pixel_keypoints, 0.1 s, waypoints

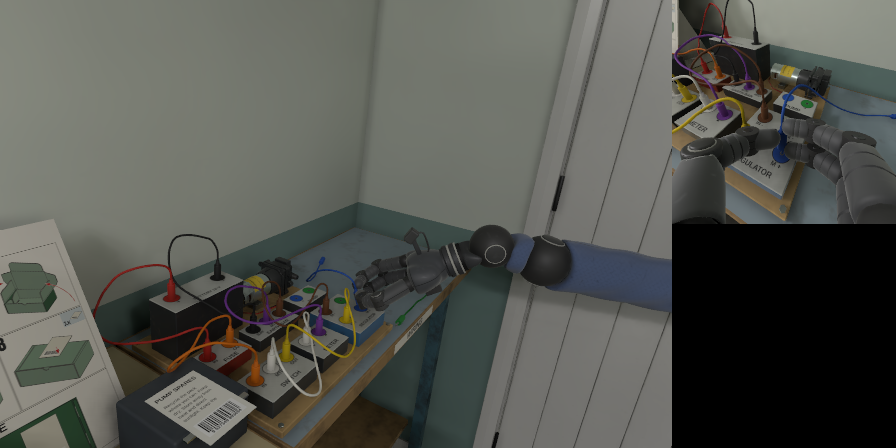R 42 134 878, -90 36 26, 15 -32 94, 3, tips 0 -16 159, 15 7 161, -15 12 160. Base. Camera 1304, 8 -94 -33

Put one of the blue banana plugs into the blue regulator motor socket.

R581574501523608504524602498t500505497i500496498m500496498 B500500500
